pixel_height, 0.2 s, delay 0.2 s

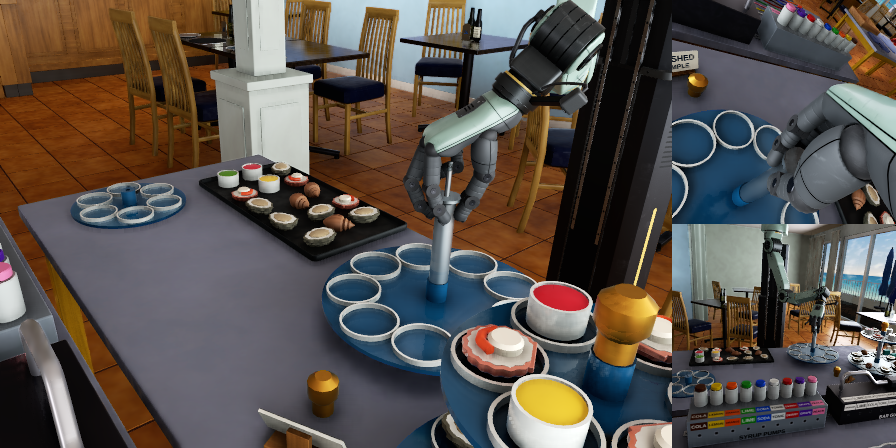R 164 319 729, 0 100 0, -100 0 5, 12, tips 19 43 148, 31 67 149, 9 83 150, -14 52 68. Base. Camera 517, 1 43 90, 100 -1 0

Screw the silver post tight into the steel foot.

R451208198499470500503t499498500i499501500m500501500r500500500 B500500500
